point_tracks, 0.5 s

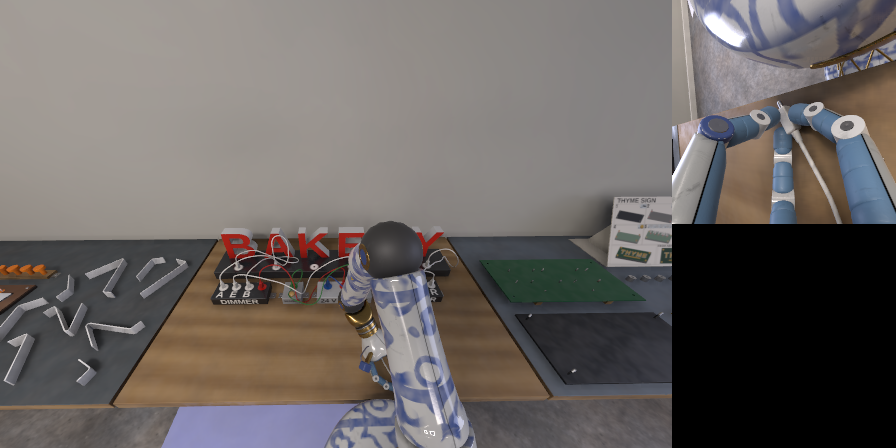R 165 428 607, 49 87 -8, -43 32 85, 12, tips 0 -13 146, 13 6 147, -13 6 147. Base. Camera 717, 0 -82 -58
0: (373.7, 340.4, 0.617)
1: (399.9, 382.4, 0.594)
2: (392.2, 379.1, 0.621)
3: (0.000, -0.013, 0.146)
4: (0.013, 0.006, 0.147)
5: (-0.013, 0.006, 0.147)
base: (0.000, 0.000, 0.000)

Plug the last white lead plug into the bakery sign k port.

0: (373.8, 340.7, 0.618)
1: (399.4, 382.4, 0.596)
2: (392.7, 379.6, 0.620)
3: (0.000, -0.013, 0.147)
4: (0.009, 0.007, 0.147)
5: (-0.009, 0.006, 0.147)
